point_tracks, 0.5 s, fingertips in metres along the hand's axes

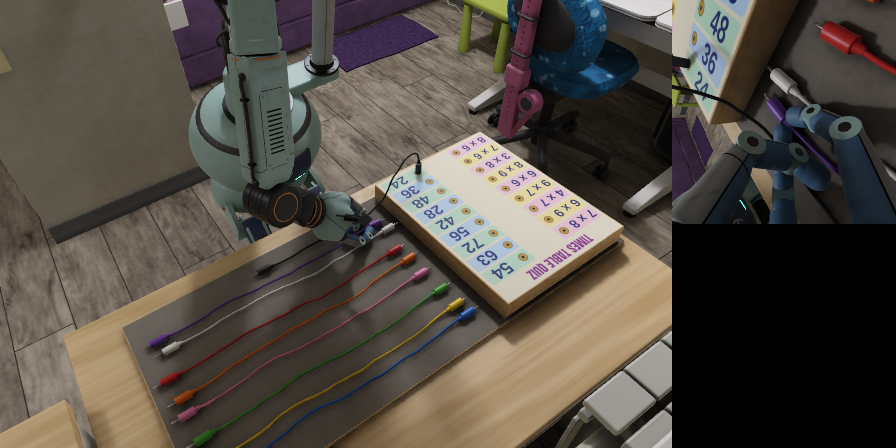R 60 2 1040, 65 16 74, -52 80 29, 17, tips 0 28 101, 11 5 146, -9 4 147. Base. Camera 780, -7 -69 -72
0: (324.7, 213.7, 0.951)
1: (370.1, 216.5, 1.035)
2: (360.0, 231.3, 1.046)
3 thumb: (0.000, 0.028, 0.101)
4 index: (0.011, 0.005, 0.146)
5 middle: (-0.009, 0.004, 0.147)
base: (0.000, 0.000, 0.000)

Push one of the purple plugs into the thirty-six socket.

0: (325.5, 215.0, 0.954)
1: (368.3, 221.2, 1.040)
2: (362.9, 229.2, 1.046)
3 thumb: (0.000, 0.029, 0.102)
4 index: (-0.004, 0.001, 0.137)
5 middle: (0.005, 0.001, 0.138)
